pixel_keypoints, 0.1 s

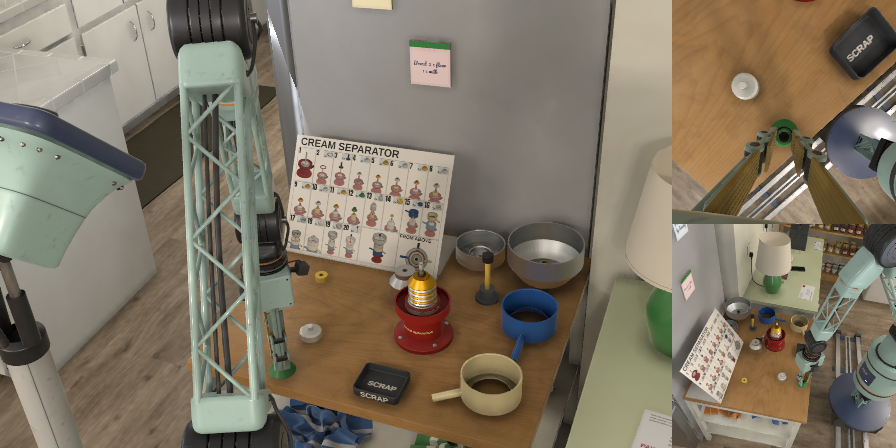R -120 278 1825, 8 84 54, 24 51 -83, 29. Base. Camera 1992, -8 -84 -54

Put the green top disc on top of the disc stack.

R436624498441681497444700500 B500500500
